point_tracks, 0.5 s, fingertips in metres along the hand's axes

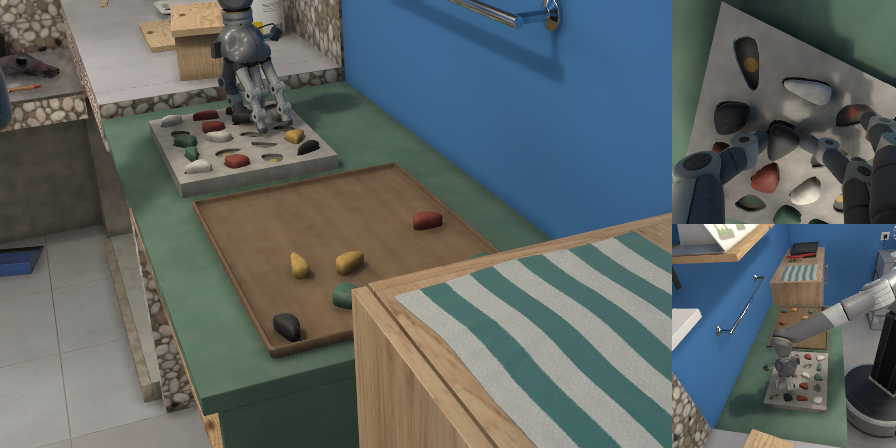R -182 -233 1759, 5 89 44, 65 31 -70, 33, tips 0 -29 176, 30 95 176, 0 27 178, -30 94 176. Base. Camera 628, -5 -89 -45
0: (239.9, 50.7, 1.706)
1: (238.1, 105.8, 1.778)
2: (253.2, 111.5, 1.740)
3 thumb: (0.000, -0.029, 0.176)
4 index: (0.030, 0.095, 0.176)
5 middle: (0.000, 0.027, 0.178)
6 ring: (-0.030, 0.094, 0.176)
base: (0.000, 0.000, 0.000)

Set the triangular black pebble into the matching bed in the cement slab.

0: (240.0, 52.8, 1.707)
1: (240.5, 108.6, 1.774)
2: (251.7, 112.8, 1.747)
3 thumb: (0.000, -0.029, 0.175)
4 index: (0.030, 0.096, 0.176)
5 middle: (0.000, 0.026, 0.177)
